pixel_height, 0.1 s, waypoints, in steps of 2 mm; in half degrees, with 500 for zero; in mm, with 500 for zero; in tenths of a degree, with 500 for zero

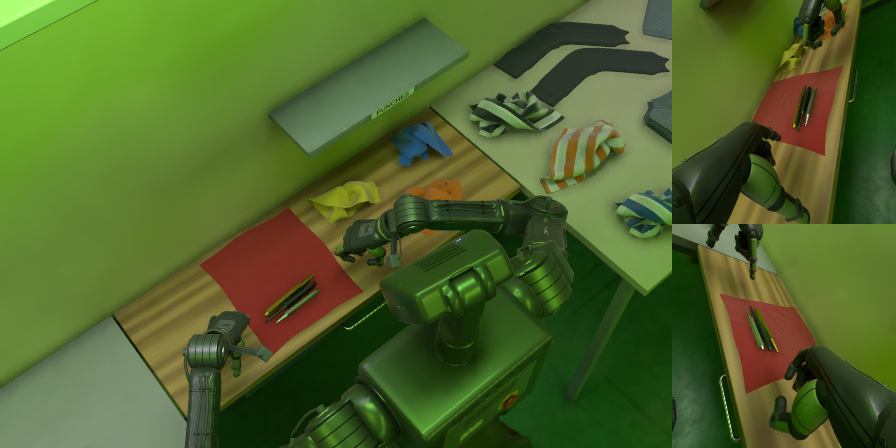R -21 1558 925, 0 100 -1, -98 0 20, 14, tips 18 26 106, 17 68 108, 6 43 74, -10 40 66, -22 39 59. L -278 1554 727, 1 100 0, -12 0 -99, 72, tips 15 12 123, 15 -106 123, 6 -43 74, -10 -40 66, -21 -39 60. Base. Camera 2433, -4 83 55, 100 5 0

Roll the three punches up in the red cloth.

R361262438500500500504t500496506i499506508m500501499r500500499l500500500 L241345439501499500499t501499500i500500500m500500500r500500499l500500500 B501500500
